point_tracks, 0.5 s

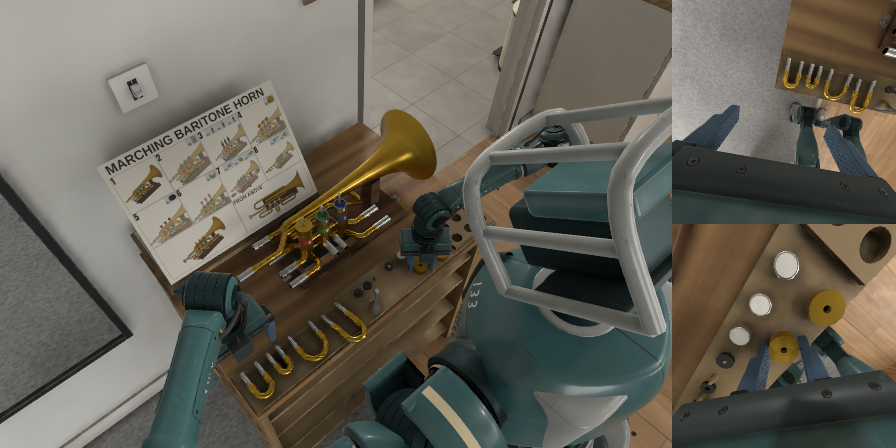R 204 98 1197, 3 60 80, 100 -2 -2, 37. L -160 220 831, 3 60 80, 77 -53 36, 110. Base. Camera 1037, -3 -60 -80
0: (425.3, 234.6, 1.102)
1: (407.8, 264.0, 1.198)
2: (431.6, 263.4, 1.197)
10: (224.6, 323.3, 0.735)
11: (271.2, 330.9, 0.855)
12: (206.0, 379.3, 0.807)
base: (0.000, 0.000, 0.000)

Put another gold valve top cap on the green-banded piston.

0: (424.4, 218.8, 1.060)
1: (407.8, 250.9, 1.155)
2: (429.6, 249.7, 1.155)
